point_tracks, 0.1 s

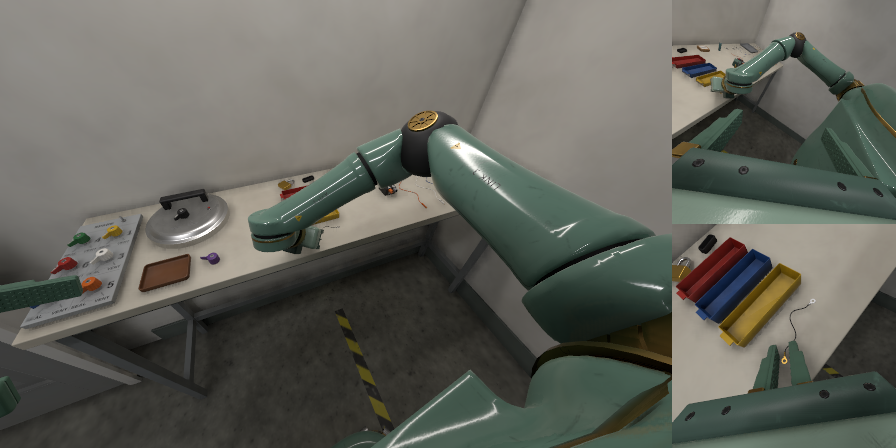R -70 34 607, 21 12 97, 95 22 -23, 15. L -232 81 170, 83 -12 54, 55 31 -77, 110. Camera 464, 0 -72 -70
0: (291.5, 231.7, 0.491)
1: (303.2, 233.9, 0.611)
2: (315.1, 236.9, 0.603)
10: (-372.6, 428.7, 0.105)
11: (-30.8, 412.8, 0.120)
12: (63.0, 285.1, 0.220)

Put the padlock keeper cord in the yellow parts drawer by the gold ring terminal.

0: (291.6, 232.4, 0.493)
1: (303.2, 234.5, 0.613)
2: (315.0, 237.4, 0.605)
10: (-372.7, 428.8, 0.105)
11: (-30.5, 412.9, 0.120)
12: (63.2, 285.1, 0.220)
